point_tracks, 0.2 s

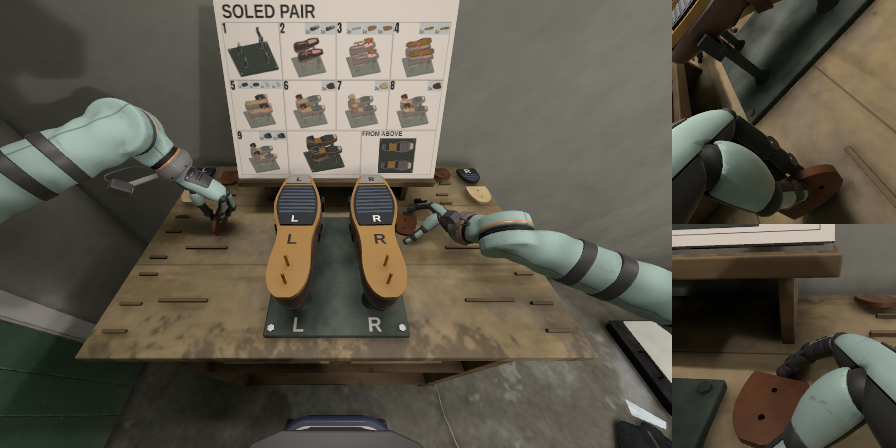R 173 1 540, -70 33 63, 26 -71 66, 81, tips 12 -12 102, 19 74 105, 3 129 86. L -257 -16 487, -18 64 75, -98 -8 -17, 2, tips 13 -30 105, 19 -44 106, 3 -46 105. Base. Head 0 33. Camera 420, 0 -64 -76
0: (459.2, 204.3, 0.464)
1: (405.6, 238.9, 0.507)
2: (407.8, 209.3, 0.573)
3: (0.012, -0.012, 0.102)
4: (0.019, 0.074, 0.105)
5: (0.003, 0.129, 0.086)
10: (202.0, 170.8, 0.397)
11: (211.5, 215.2, 0.485)
12: (222.4, 216.0, 0.489)
13: (0.013, -0.030, 0.105)
14: (0.019, -0.044, 0.106)
15: (0.003, -0.046, 0.105)
base: (0.000, 0.000, 0.000)
head: (0.002, 0.569)

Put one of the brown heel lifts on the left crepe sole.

0: (458.9, 204.6, 0.464)
1: (405.4, 239.2, 0.507)
2: (407.6, 209.7, 0.573)
3: (0.011, -0.012, 0.102)
4: (0.018, 0.072, 0.105)
10: (213.7, 173.1, 0.401)
11: (216.0, 215.4, 0.487)
12: (225.7, 217.1, 0.491)
13: (0.016, -0.045, 0.100)
14: (0.017, -0.032, 0.101)
15: (0.003, -0.042, 0.102)
head: (-0.001, 0.566)
